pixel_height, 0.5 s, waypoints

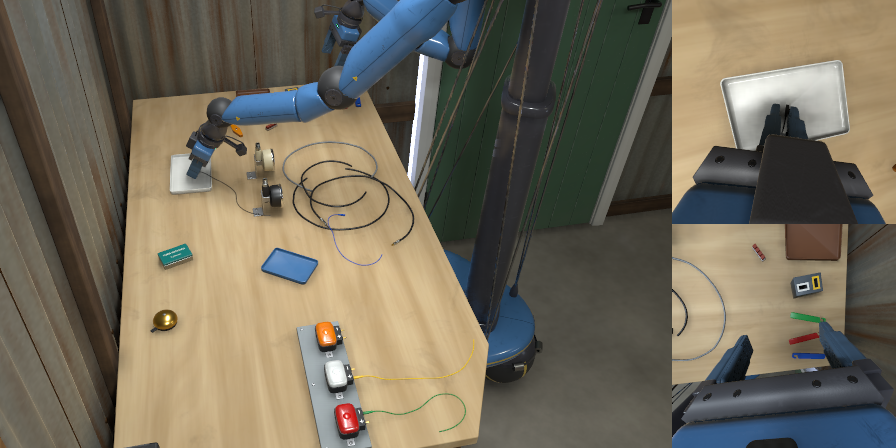R 0 887 1761, -33 94 6, -30 -17 94, 94. L -372 1058 1441, -44 89 12, 19 -4 98, 13. Base. Camera 1081, 1 65 76, 100 -1 0

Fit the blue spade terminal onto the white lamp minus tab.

R331058194 L195155077499499498504 B500500500
